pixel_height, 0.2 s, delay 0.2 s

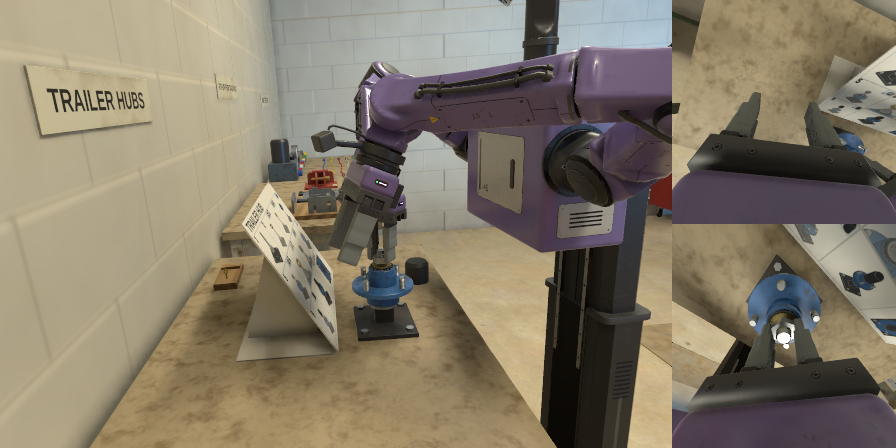R 72 307 867, 0 100 -1, -79 1 61, 29. L -2 207 624, -42 90 -9, -20 0 98, 63. Base. Camera 461, -2 26 96, 100 7 0

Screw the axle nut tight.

R380253154500621501489 L342247253 B500500500
